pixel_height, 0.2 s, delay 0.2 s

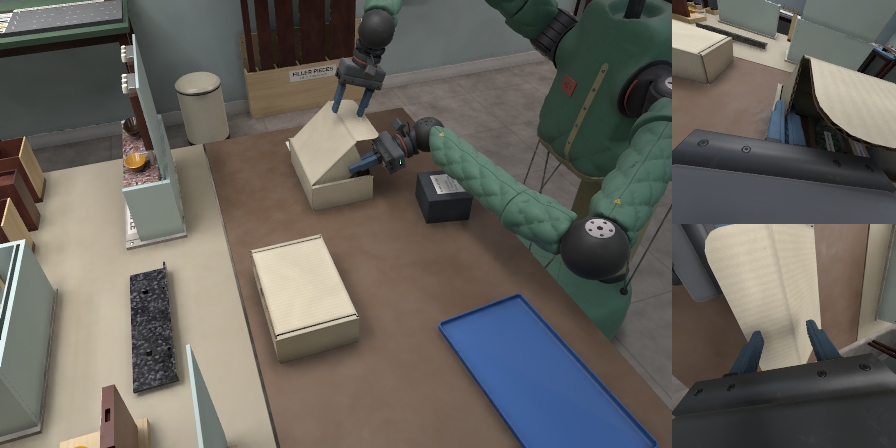R 16 645 1199, -33 94 -10, -90 -34 -27, 60. L 25 740 1078, -92 25 -31, -32 -3 95, 2. Base. Camera 845, -2 65 76, 100 2 0

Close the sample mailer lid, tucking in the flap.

R348111191500500500501 L352167104501499499498
